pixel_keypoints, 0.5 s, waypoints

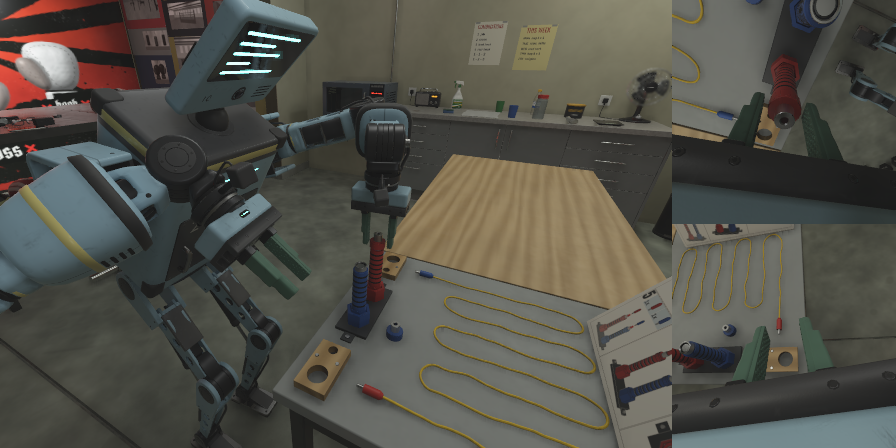R -56 75 433, 72 69 7, -32 42 -85, 33. L 91 34 689, 0 89 46, -93 -16 32, 42. Base. Camera 497, 1 -89 -45

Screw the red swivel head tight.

R393489500 L544444500530519497552525503 B500500500
